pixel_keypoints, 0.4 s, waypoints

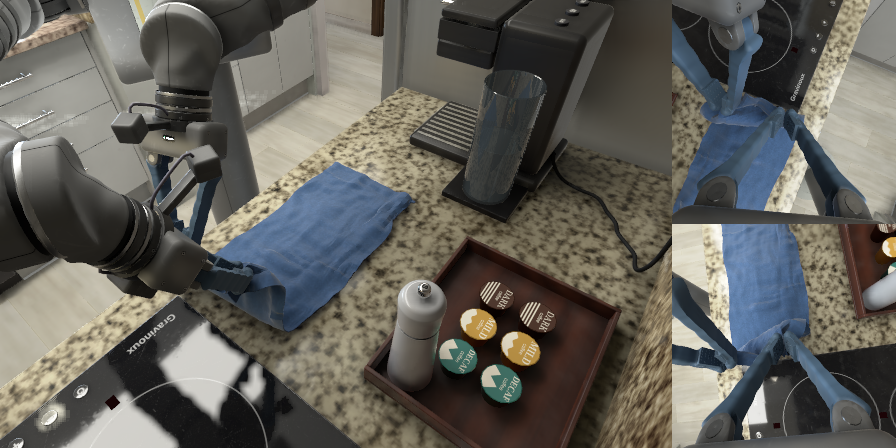R -123 64 517, 35 32 88, 78 43 -46, 1. L -200 27 555, -12 95 30, -90 -23 37, 1. Camera 521, -4 -69 -72

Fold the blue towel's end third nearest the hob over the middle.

R400534664447555631456564637 L406398645398517626407520630
